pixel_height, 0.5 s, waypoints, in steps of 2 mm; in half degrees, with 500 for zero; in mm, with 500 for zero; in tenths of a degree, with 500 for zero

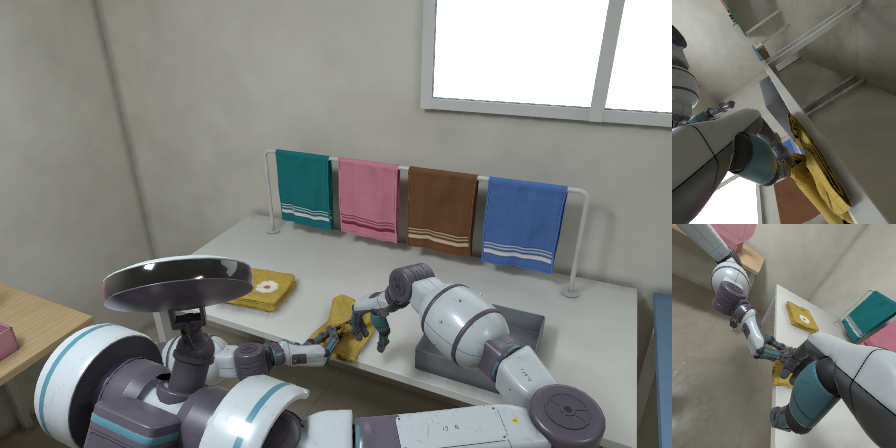R 53 878 1081, 0 100 1, -68 -1 74, 50, tips 22 23 153, 30 93 154, 6 93 154. L -64 958 1208, 46 4 89, -89 -1 46, 0, tips 21 -55 153, 30 -67 155, 6 -57 152. Base. Camera 1816, -2 44 90, 100 4 0

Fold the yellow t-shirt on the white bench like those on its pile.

R370339469500500500499t500500500i500500500m500500500 L327337425t504475489i499518492m501505497 B500500500
